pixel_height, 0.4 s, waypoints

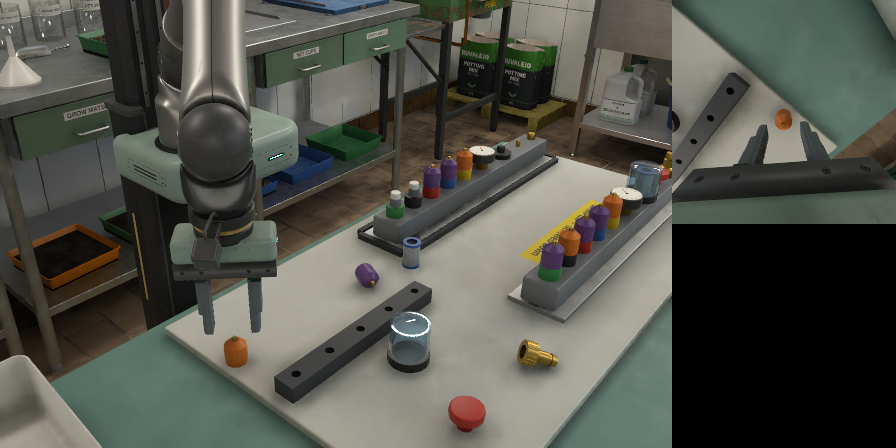R -122 470 625, 0 100 0, -100 0 -7, 43. Camera 542, 0 48 88, 100 0 0

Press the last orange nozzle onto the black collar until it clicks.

R234334050
